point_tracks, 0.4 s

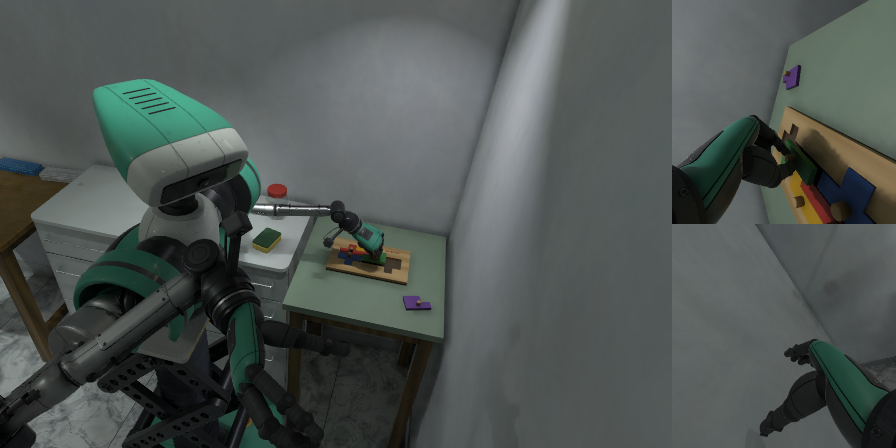R -10 178 502, 91 41 -4, -26 50 -83, 96, tips 15 -12 123, 21 106 124, 4 106 125, -13 107 122, -28 104 102. L 132 105 1599, 25 48 84, -81 -37 46, 2, tips 15 -35 124, 16 -58 126, 7 -45 62, -10 -43 56, -22 -41 51. Base. Camera 1097, 8 -79 -61
0: (226.0, 340.2, 0.507)
1: (339.1, 348.4, 0.550)
2: (309.3, 433.8, 0.454)
3: (0.015, -0.012, 0.123)
4: (0.021, 0.106, 0.124)
5: (0.004, 0.106, 0.125)
6: (-0.013, 0.107, 0.122)
7: (-0.028, 0.104, 0.102)
10: (366.4, 237.4, 1.499)
11: (370.6, 252.0, 1.604)
12: (375.9, 254.5, 1.594)
13: (0.015, -0.035, 0.124)
14: (0.016, -0.058, 0.126)
15: (0.007, -0.045, 0.062)
16: (-0.010, -0.043, 0.056)
17: (-0.022, -0.041, 0.051)
base: (0.000, 0.000, 0.000)

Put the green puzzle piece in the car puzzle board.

0: (225.9, 340.4, 0.506)
1: (339.1, 348.6, 0.550)
2: (309.2, 434.1, 0.454)
10: (366.1, 239.2, 1.504)
11: (370.5, 253.7, 1.609)
12: (375.4, 256.0, 1.600)
13: (0.017, -0.047, 0.120)
14: (0.018, -0.047, 0.122)
17: (-0.021, -0.041, 0.052)
